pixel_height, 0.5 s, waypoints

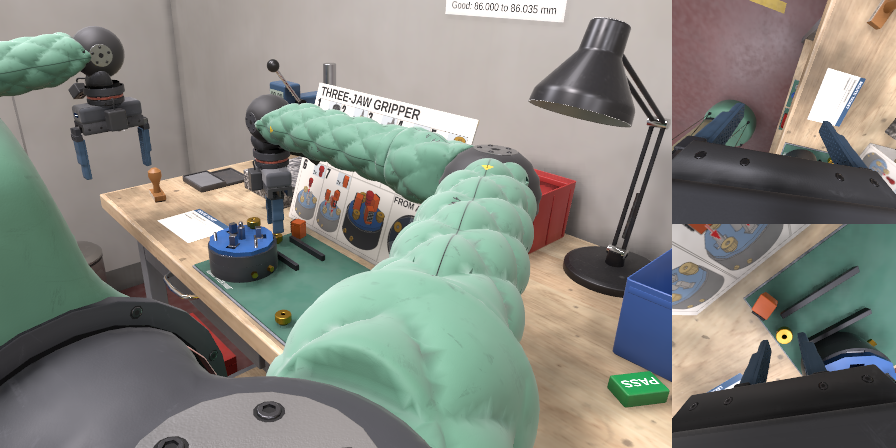R -122 456 1009, 0 100 0, 33 0 -94, 38. L -418 339 1015, 0 100 1, 74 -1 67, 105. Camera 508, 0 41 91, 100 0 0

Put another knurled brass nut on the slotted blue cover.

R275233026499501500500 L117165169
